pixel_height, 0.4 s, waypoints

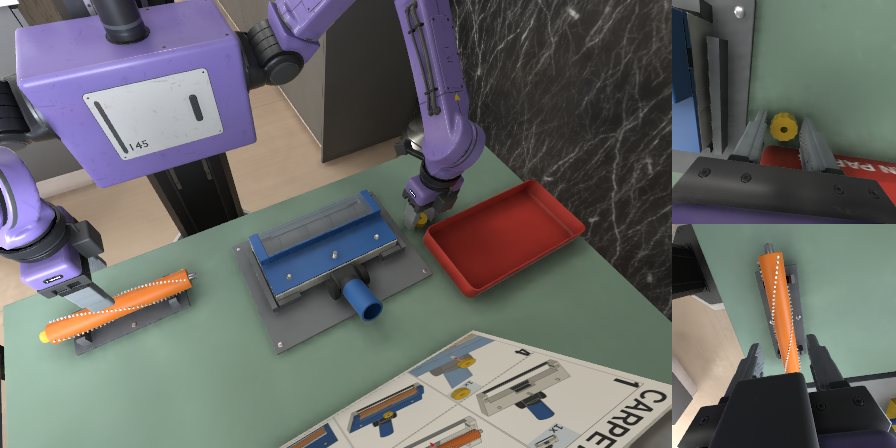R -321 482 209, 0 100 0, 48 0 -88, 56. L 203 581 411, 0 100 0, 88 0 48, 42. Base. Camera 599, 4 83 56, 100 -5 0

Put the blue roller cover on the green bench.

L420214028500501500503 B500500500
